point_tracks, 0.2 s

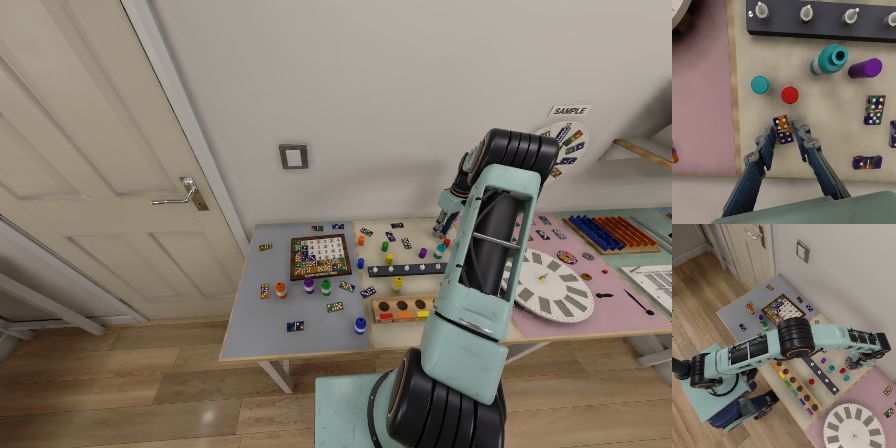R 404 26 860, -1 71 70, -93 25 -27, 32. Base. Head -3 45. Camera 1500, 0 -71 -71
0: (452.0, 205.8, 0.776)
1: (445.6, 228.0, 0.867)
2: (434.8, 231.5, 0.853)
base: (0.000, 0.000, 0.000)
head: (-0.053, 0.785)

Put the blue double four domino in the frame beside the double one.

0: (452.0, 205.8, 0.776)
1: (444.6, 228.3, 0.865)
2: (435.9, 231.1, 0.854)
